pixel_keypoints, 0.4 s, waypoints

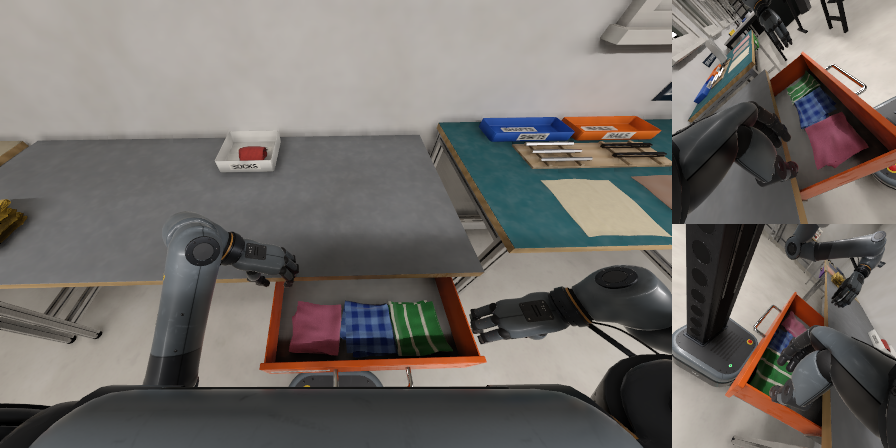R 342 239 483, 0 62 79, -100 0 0, 32, tips 17 22 123, 26 71 125, 6 71 124, -15 71 121. L -143 136 534, 1 60 80, -99 11 -8, 32, tips 17 -22 123, 26 -71 125, 6 -71 124, -15 -71 121. Base. Head 0 52. Camera 1386, 0 -62 -79

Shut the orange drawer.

R696652485666671492646671492t500505500i500495500m500495500r500495500 L426547500429586500451581500t500501500i500500500r500500500 B500500500 E500500
